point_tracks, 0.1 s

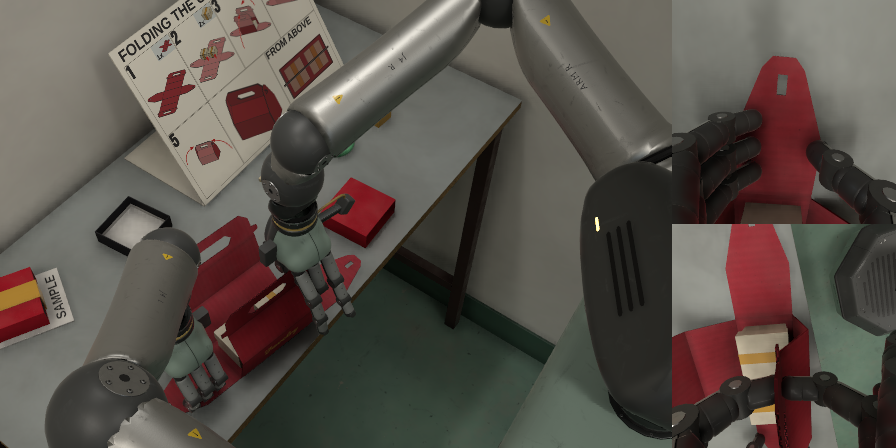R -55 84 1174, -1 61 79, 68 58 -44, 0, tips 0 -10 127, 23 84 143, 0 5 128, -23 78 145. L -212 223 1180, 1 61 79, -69 -57 44, 34, tips 0 26 145, 23 -25 146, 0 -25 147, -23 -24 146. Base. Camera 1089, 0 -61 -79
0: (294.4, 230.9, 1.079)
1: (292.3, 277.2, 1.178)
2: (301.5, 285.7, 1.169)
3: (0.000, -0.010, 0.127)
4: (0.023, 0.084, 0.143)
5: (0.000, 0.005, 0.128)
6: (-0.023, 0.078, 0.145)
10: (174.2, 336.0, 1.085)
11: (176.8, 365.4, 1.192)
12: (199.7, 389.6, 1.168)
13: (0.000, 0.026, 0.145)
14: (0.023, -0.025, 0.146)
15: (0.000, -0.025, 0.147)
16: (-0.023, -0.024, 0.146)
base: (0.000, 0.000, 0.000)

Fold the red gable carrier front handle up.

0: (289.5, 227.7, 1.085)
1: (286.1, 272.2, 1.186)
2: (295.2, 280.9, 1.178)
3: (0.000, 0.003, 0.118)
4: (0.023, 0.088, 0.140)
5: (0.000, -0.015, 0.114)
6: (-0.023, 0.079, 0.144)
10: (176.1, 341.3, 1.093)
11: (180.1, 371.1, 1.200)
12: (201.1, 393.5, 1.177)
13: (0.000, 0.025, 0.145)
14: (0.023, -0.029, 0.147)
15: (0.000, -0.023, 0.147)
